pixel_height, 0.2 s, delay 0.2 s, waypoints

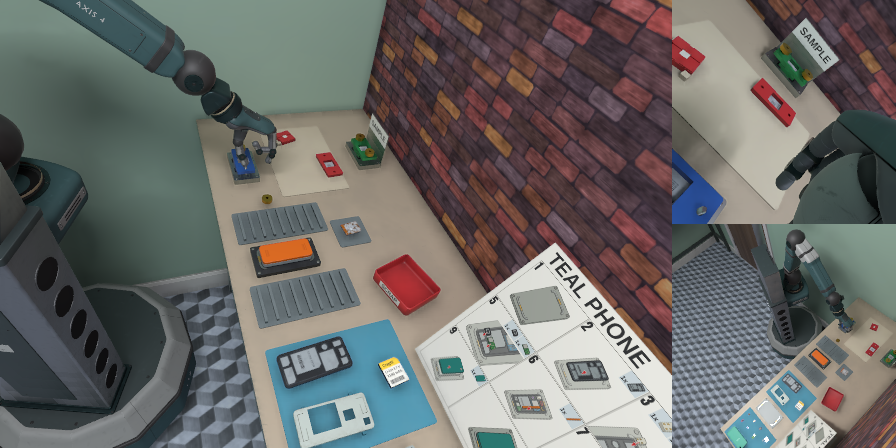R -92 586 724, 3 100 -8, 94 0 35, 23, tips 15 20 125, 15 73 125, 7 43 74. Base. Camera 665, 11 72 68, 99 -15 0

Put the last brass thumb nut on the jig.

R266182055499501500499t500500500i501499500m500500500 B500500500
